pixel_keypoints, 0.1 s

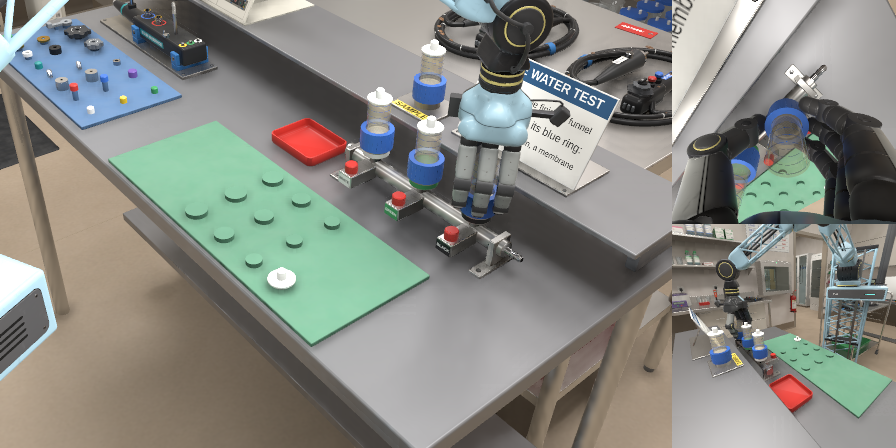R 218 -53 1184, -4 79 61, -18 59 -79, 50, tips 0 -34 175, 30 27 176, 0 39 178, -30 26 176. Camera 1626, 4 -80 -60

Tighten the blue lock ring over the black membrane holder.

R655345500651436493634461508t500512496i500500500m500486498r500500500
